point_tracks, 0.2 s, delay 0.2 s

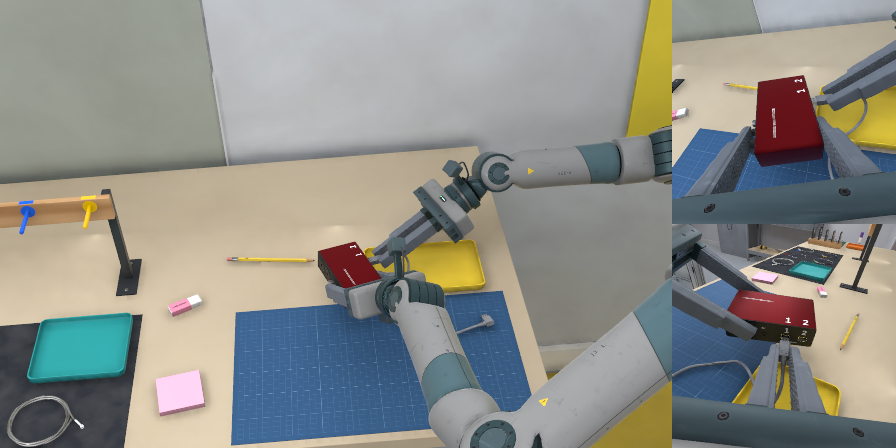R 87 60 1724, -79 61 2, -40 -55 74, 14. L 35 108 1655, -34 -5 94, 92 -23 32, 84. Camera 1231, -6 -76 -65
0: (433.4, 215.9, 1.722)
1: (386.0, 260.4, 1.712)
2: (378.0, 250.0, 1.737)
10: (380.9, 291.9, 1.542)
11: (381.1, 276.5, 1.671)
12: (328.0, 291.1, 1.638)

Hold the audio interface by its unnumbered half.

0: (429.5, 217.0, 1.720)
1: (380.5, 259.5, 1.715)
2: (375.8, 253.4, 1.729)
10: (381.2, 292.3, 1.542)
11: (378.9, 277.0, 1.669)
12: (330.9, 290.1, 1.639)
